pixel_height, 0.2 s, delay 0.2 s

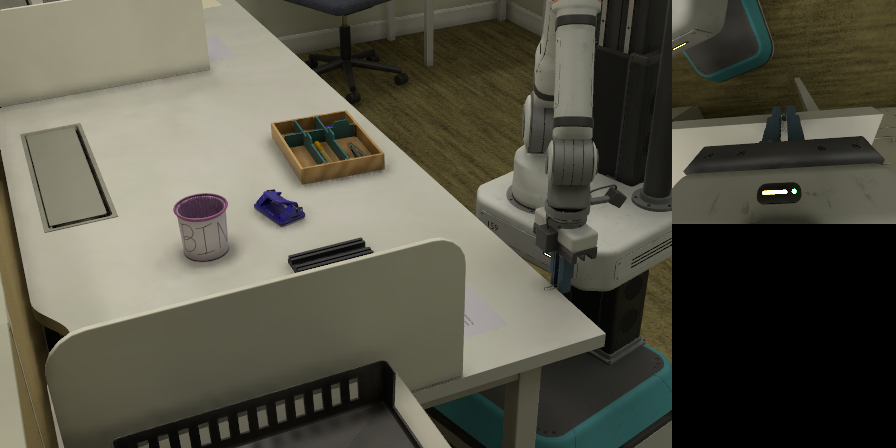R 331 866 1269, 0 100 0, 38 0 -93, 8. Base. Camera 870, -2 50 87, 100 5 0

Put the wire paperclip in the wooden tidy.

R550268034500499500499 B500500500
